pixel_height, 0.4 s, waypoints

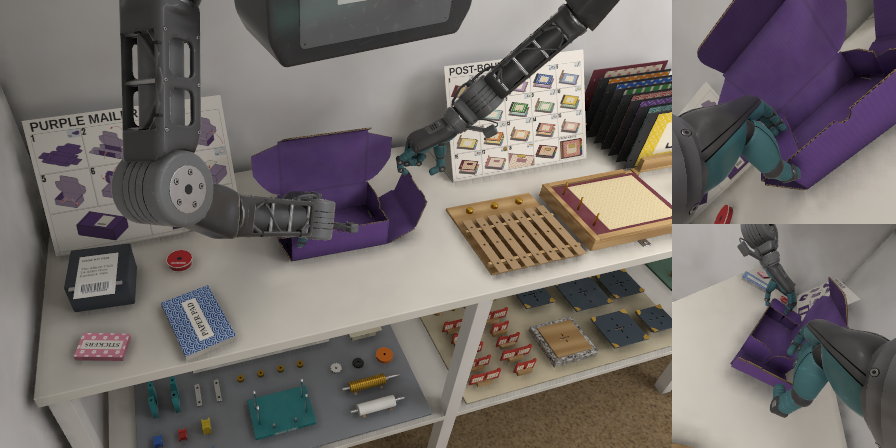R 211 776 1060, -12 99 -3, -97 -13 -21, 34, tips 15 13 109, 15 81 111, 6 44 74, -10 40 66. L -60 834 934, -19 95 26, 16 29 -94, 63, tips 15 -8 125, 20 -85 126, 4 -86 125, -13 -78 122. Base. Camera 908, 2 66 75, 100 -3 0

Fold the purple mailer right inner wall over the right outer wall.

R434171133498500507501t500500500i500500500m500500500r500500500 L298229068497500500485t501495500i501506500m500505500r500500500 B500500500
